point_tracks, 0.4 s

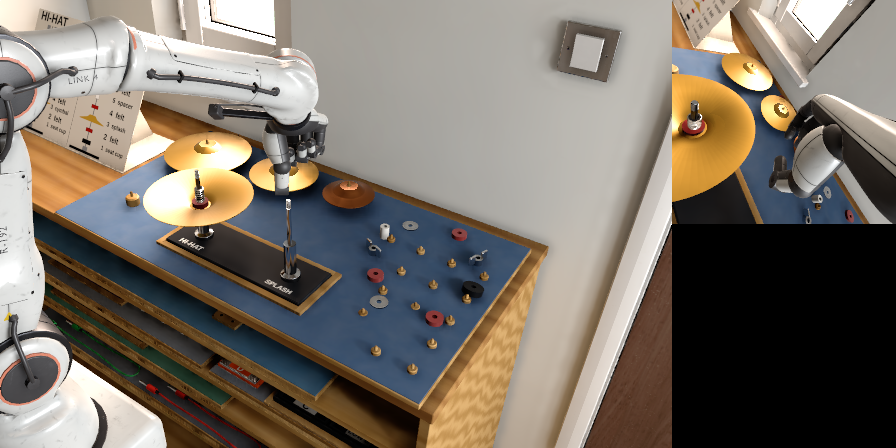R -98 -81 1193, -2 80 60, 0 -60 80, 22, tips 24 36 155, 24 96 156, 9 62 103, -14 57 88, -31 56 79. Base. Camera 752, 2 -82 -58
0: (281.0, 123.2, 1.121)
1: (282.0, 186.3, 1.177)
2: (283.5, 174.2, 1.210)
3: (0.024, 0.036, 0.155)
4: (0.024, 0.096, 0.156)
5: (0.009, 0.062, 0.103)
6: (-0.014, 0.057, 0.088)
7: (-0.031, 0.056, 0.079)
base: (0.000, 0.000, 0.000)

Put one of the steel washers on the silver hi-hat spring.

0: (336.9, 129.7, 1.147)
1: (335.9, 191.1, 1.203)
2: (335.9, 179.1, 1.236)
3: (0.024, 0.036, 0.156)
4: (0.024, 0.097, 0.156)
5: (0.009, 0.062, 0.105)
6: (-0.014, 0.057, 0.092)
7: (-0.030, 0.056, 0.083)
